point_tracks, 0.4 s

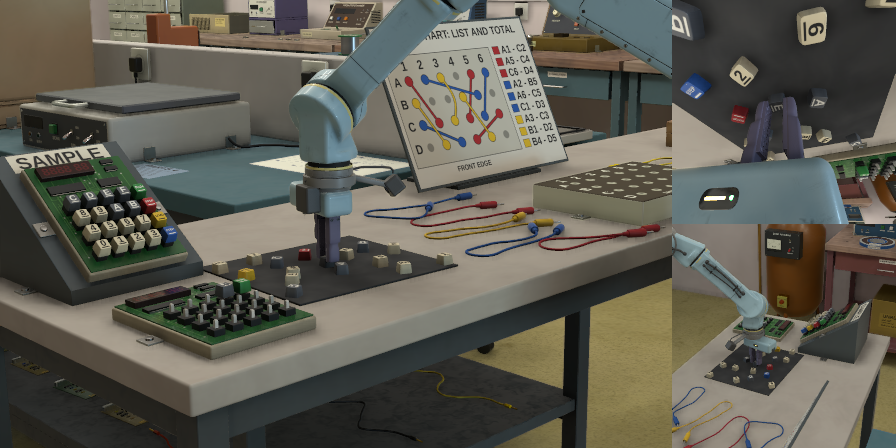R -8 37 1502, 1 98 22, 50 18 -85, 14. Camera 1259, -2 -97 -23
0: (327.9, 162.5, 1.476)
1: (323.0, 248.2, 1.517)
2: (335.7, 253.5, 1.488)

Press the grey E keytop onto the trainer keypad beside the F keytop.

0: (326.9, 147.7, 1.470)
1: (324.8, 235.2, 1.505)
2: (331.9, 238.2, 1.488)
